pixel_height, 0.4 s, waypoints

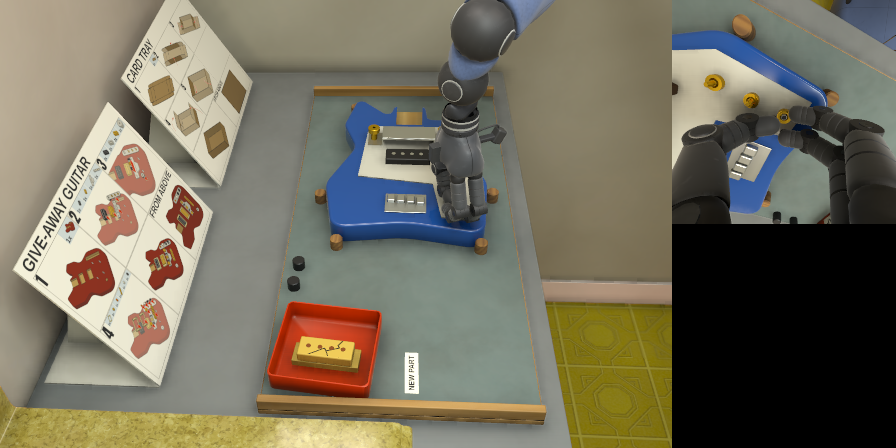R 172 851 971, 1 100 0, 28 -1 -96, 3, tips 0 -16 159, 15 15 161, -15 4 157. Base. Camera 911, -3 67 74, 100 5 0

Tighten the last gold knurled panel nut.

R453210060500507500497t500509495i500490495m500500500 B500500500
